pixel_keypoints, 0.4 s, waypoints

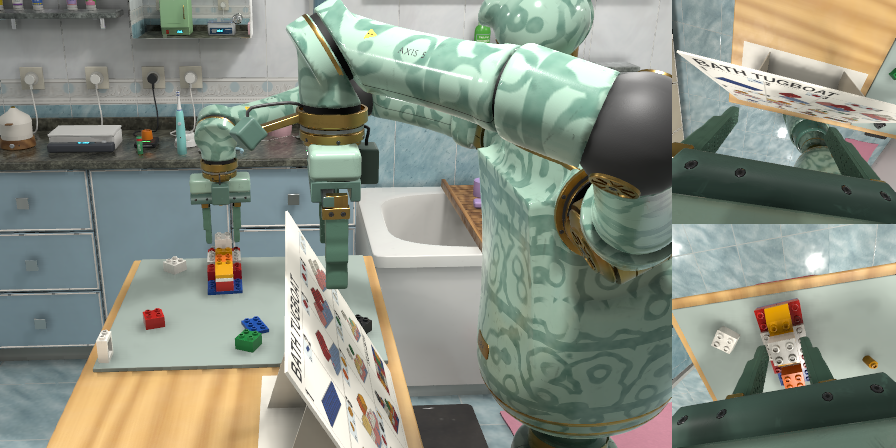R -218 22 1476, 0 94 35, 99 -5 13, 41. L -3 29 792, 0 94 35, -7 -34 94, 110. Base. Camera 619, 0 -94 -35

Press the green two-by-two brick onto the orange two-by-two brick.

R384409493 L496372500 B500500500
